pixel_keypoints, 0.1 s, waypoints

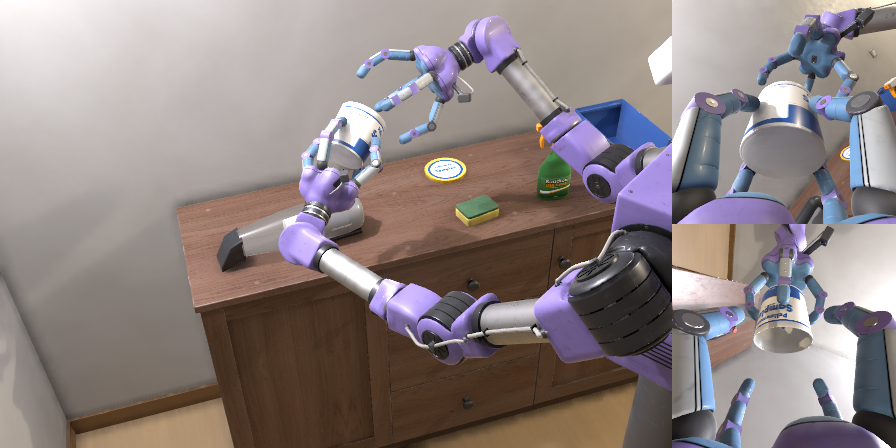R 108 -262 1716, -84 54 5, -54 -83 -13, 150, tips 0 -85 179, 85 0 179, 0 85 179, -85 0 179. L 31 -179 1701, 37 -82 44, 86 13 -49, 98, tips 0 60 179, 59 1 178, 0 -58 178, -58 1 178. Camera 2031, -8 -79 -61

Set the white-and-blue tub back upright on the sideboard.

R585287499561382500518281499t500499500i500500500r500500500 L493443500534380502493374498t500493499i490502498m501506499r506501499
